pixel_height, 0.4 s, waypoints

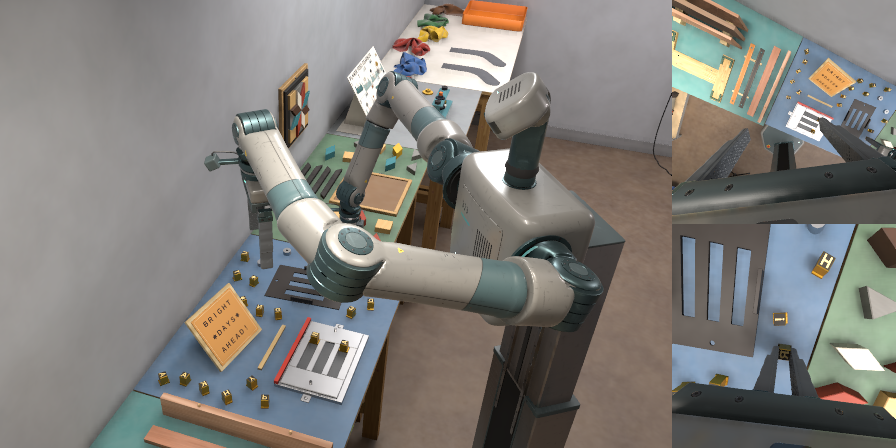R 77 1332 1707, 0 100 0, 20 0 98, 19. L -133 815 1096, 0 100 0, -26 0 96, 128. Base. Camera 1359, 2 57 82, 100 -3 0

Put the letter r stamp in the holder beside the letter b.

R347259027501500500481 L260242544500500500500 B500500500
